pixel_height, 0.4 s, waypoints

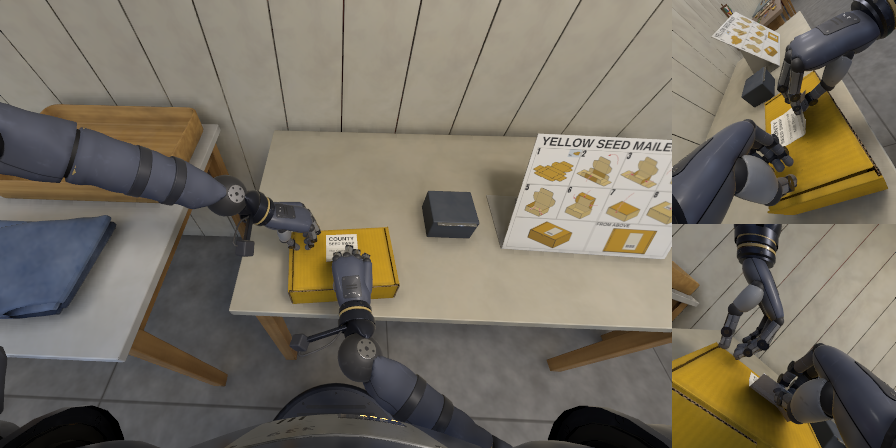R 15 586 307, 1 72 69, -10 -69 72, 0, tips 15 45 122, 21 53 125, 1 53 125, -12 45 120, -28 51 109. L -79 589 352, 5 100 1, -97 5 -23, 10, tips 15 -34 125, 21 -59 125, 4 -60 125, -12 -60 122, -27 -62 109. Base. Head 0 55. Camera 698, 0 82 57, 100 0 0

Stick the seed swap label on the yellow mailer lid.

R342261112500500500500t502529484i497474485m504486492r500500500l500501500 L324242107500500500501t500501500i500500501r500500500l500500500 B500500500
